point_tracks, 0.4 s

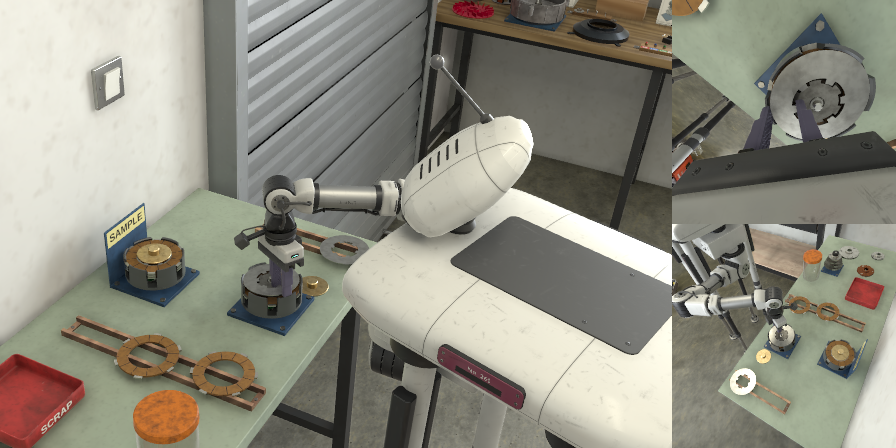R -118 133 1820, -1 86 51, -57 -42 70, 33. Base. Camera 1202, 6 -84 -55
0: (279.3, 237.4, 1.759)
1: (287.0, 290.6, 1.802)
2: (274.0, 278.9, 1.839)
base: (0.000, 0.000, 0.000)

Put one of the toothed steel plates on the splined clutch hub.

0: (279.7, 237.9, 1.758)
1: (289.2, 292.7, 1.796)
2: (272.6, 277.7, 1.843)
